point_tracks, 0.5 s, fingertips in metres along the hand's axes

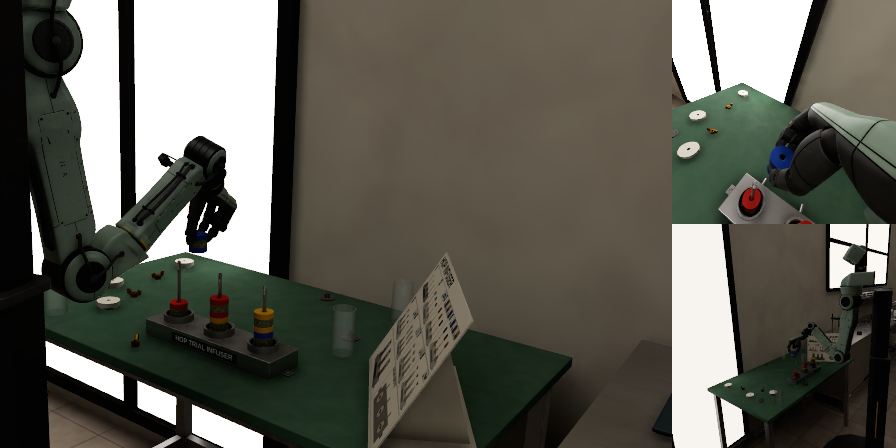R -319 26 1664, -37 86 36, 41 -20 89, 34, tips 19 29 148, 31 81 150, 8 82 150, -13 51 67. Base. Camera 660, 5 -97 -23
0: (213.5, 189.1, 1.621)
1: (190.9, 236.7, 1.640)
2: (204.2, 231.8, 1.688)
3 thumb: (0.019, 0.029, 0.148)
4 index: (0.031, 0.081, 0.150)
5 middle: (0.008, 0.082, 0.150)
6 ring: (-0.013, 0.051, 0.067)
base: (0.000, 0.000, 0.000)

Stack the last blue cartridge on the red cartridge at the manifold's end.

0: (195.6, 194.8, 1.610)
1: (174.3, 242.0, 1.633)
2: (183.8, 238.3, 1.669)
3 thumb: (0.021, 0.046, 0.145)
4 index: (0.030, 0.073, 0.148)
5 middle: (0.008, 0.074, 0.147)
